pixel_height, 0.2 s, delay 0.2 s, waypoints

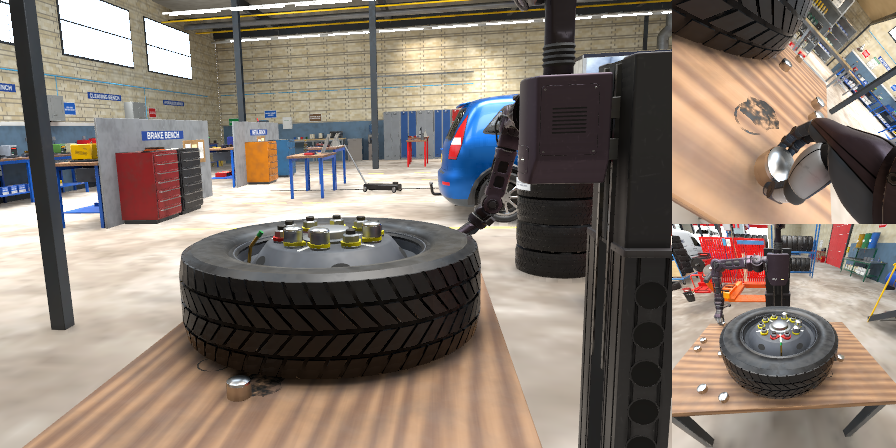R 391 422 1726, 0 100 0, -98 0 21, 38, tips 13 13 104, 21 64 105, 5 63 105, -8 34 51, -18 34 46. Base. Camera 463, -1 17 99, 100 3 0

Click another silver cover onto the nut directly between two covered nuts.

R455239106499500501486t501513498i499492499m500495499r500501497l500501498 B500500500
